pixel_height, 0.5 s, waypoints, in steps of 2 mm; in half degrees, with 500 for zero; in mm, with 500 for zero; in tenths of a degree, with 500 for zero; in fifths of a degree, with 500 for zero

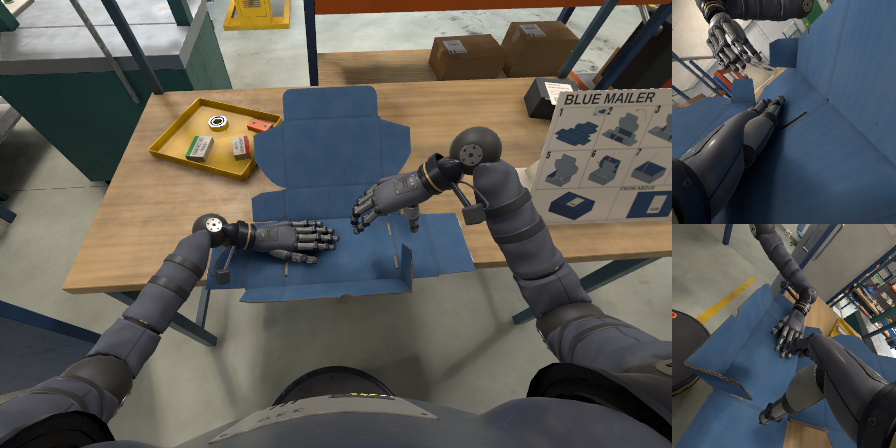R 102 508 322, -4 100 0, -100 -4 -3, 96, tips 17 -12 123, 21 106 124, 4 107 125, -12 107 121, -29 104 102. L -87 660 327, 40 91 5, -91 41 -10, 30, tips 56 -103 74, 27 -144 97, 4 -153 102, -18 -145 98, -40 -123 85. Base. Head -5 57. Camera 1429, 0 84 54, 100 0 0

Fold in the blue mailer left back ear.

R373245423500492499500t497499500i500501500m500500500r499501500l500499501 L299260379498500506484t500500500i499505505m505513512r500504505l500500499 B500500500 E504501
